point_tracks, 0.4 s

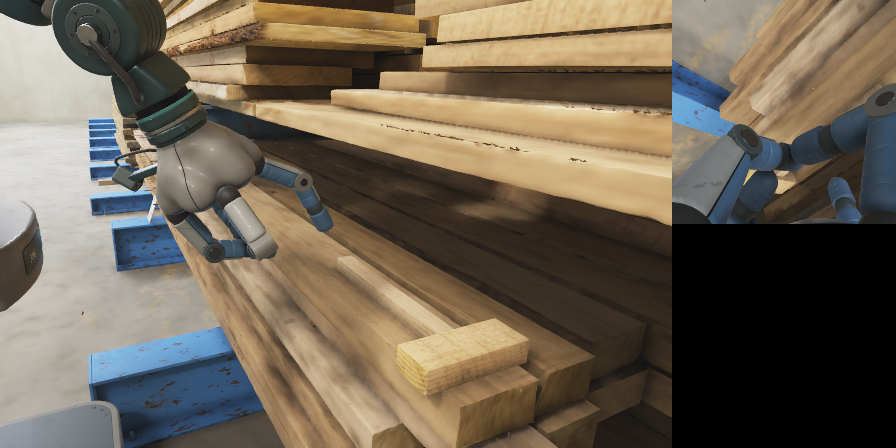R -80 39 516, 41 79 46, 79 -56 24, 48, tips 0 11 143, 20 0 125, 0 79 158, -20 0 125. Camera 938, 2 -95 -30
0: (202.8, 165.9, 0.460)
1: (235.3, 276.4, 0.508)
2: (287.3, 240.5, 0.524)
3: (0.000, 0.011, 0.143)
4: (0.020, 0.000, 0.125)
5: (0.000, 0.079, 0.158)
6: (-0.020, 0.000, 0.125)

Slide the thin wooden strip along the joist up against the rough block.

0: (164.2, 150.8, 0.440)
1: (201.0, 267.4, 0.488)
2: (256.6, 230.5, 0.504)
4: (0.021, 0.000, 0.125)
6: (-0.021, 0.000, 0.125)
